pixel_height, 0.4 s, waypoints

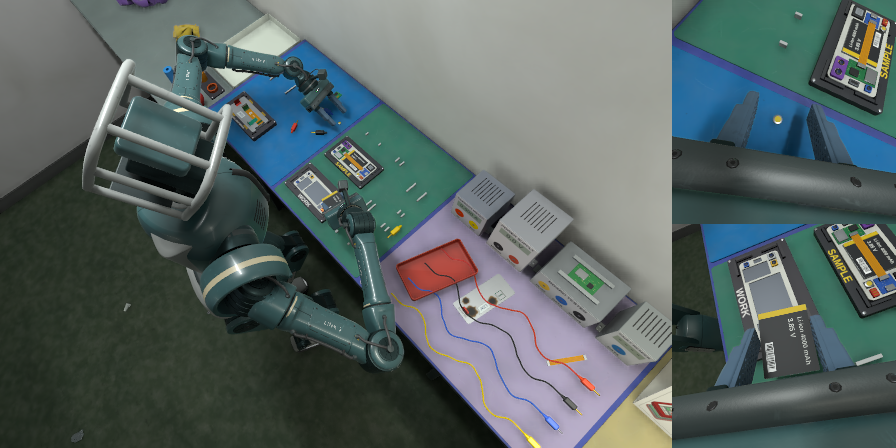R -134 1032 534, -39 65 65, 86 0 51, 53. L -130 1071 877, 62 64 -45, -59 0 -81, 51. Base. Camera 1110, -11 91 41, 99 12 0

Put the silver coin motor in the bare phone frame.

R317189054501486500495 L336115038500500500500 B500500500
